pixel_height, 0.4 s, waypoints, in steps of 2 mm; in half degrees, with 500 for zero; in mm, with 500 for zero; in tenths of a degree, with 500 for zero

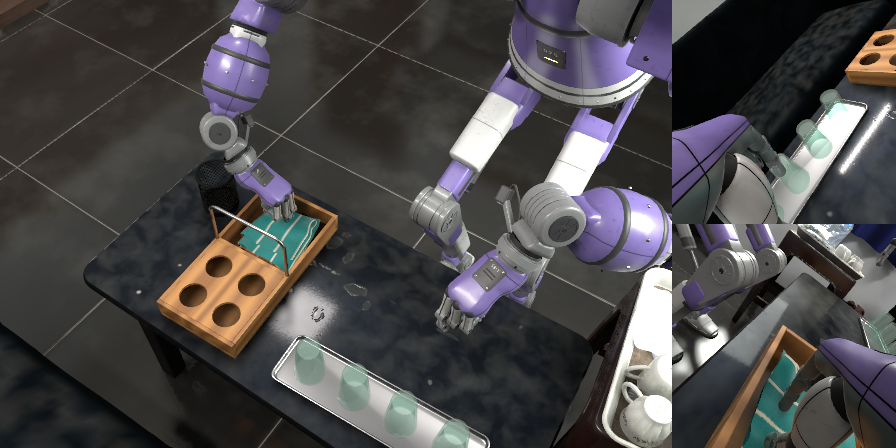R -120 1021 830, 3 100 -2, 84 -4 -53, 12, tips 15 28 124, 16 67 125, 6 43 74, -10 40 66. L 197 861 496, 0 100 0, 84 0 54, 35, tips 15 -12 124, 15 -81 125, 7 -44 74, -10 -41 66. Base. Camera 1485, 0 79 62, 100 0 0

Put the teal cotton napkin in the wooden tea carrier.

R278213231500500500488t501515496i501486497m500500496r500500496 L461314312500500500499t500500500i500500500m500500500r500500499 B500500500
